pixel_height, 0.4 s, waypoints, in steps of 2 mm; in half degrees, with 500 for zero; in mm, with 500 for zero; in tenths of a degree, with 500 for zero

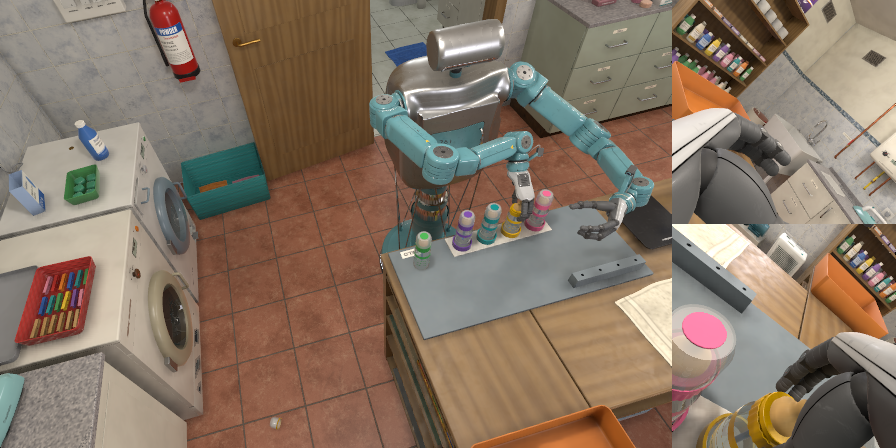R 499 1072 915, 0 100 0, 7 0 -100, 57, tips 15 11 124, 21 83 126, 4 83 125. L 577 920 741, -100 0 4, 4 0 100, 66, tips 15 -7 124, 21 -87 125, 4 -87 125. Base. Camera 2063, -7 76 64, 100 9 0

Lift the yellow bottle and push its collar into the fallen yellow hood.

R518208496500500500485t500508500i500491500m500491500 L579217571500500500501t500499500i500500500m500500499 B500500500
